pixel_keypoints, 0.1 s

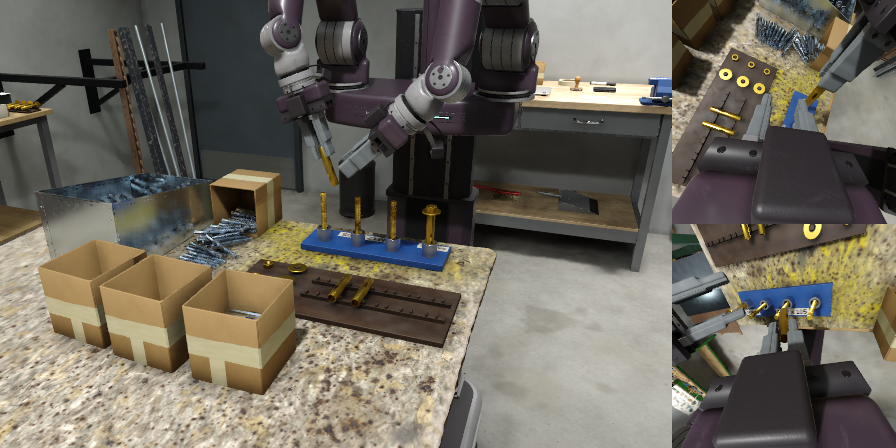R -25 -141 1070, 34 91 24, -87 20 45, 15. L 25 -109 1003, -71 56 44, 16 -47 87, 35. Base. Camera 509, -2 -92 -39

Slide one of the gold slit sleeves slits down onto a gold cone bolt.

R477288507490380524480381516 L554339485509407477513428477 B500500500
